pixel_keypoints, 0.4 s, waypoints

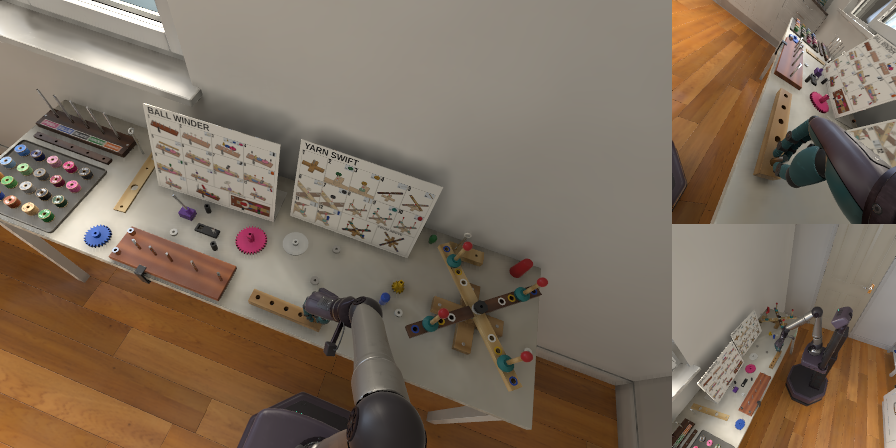R -57 262 1003, -10 51 86, -84 -50 20, 5, tips 15 35 125, 24 54 126, 6 56 126, -10 40 66, -21 39 60. Base. Camera 1058, 10 -50 -86

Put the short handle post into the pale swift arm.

R481618500481641501476635499t501506498i499497498m500499499r500500497l500500498 B500500500
